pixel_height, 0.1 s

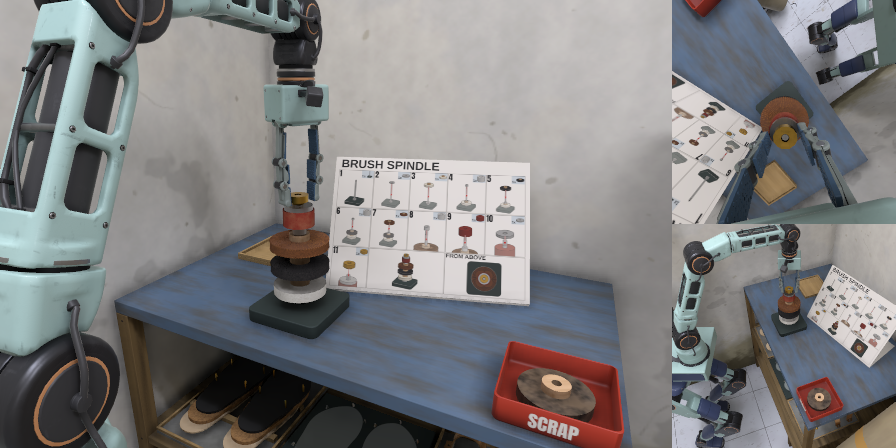R -66 197 783, 0 100 0, -77 0 -64, 48. Base. Camera 443, 0 31 95, 100 0 0

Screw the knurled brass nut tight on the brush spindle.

R298190246500449500500 B500500500
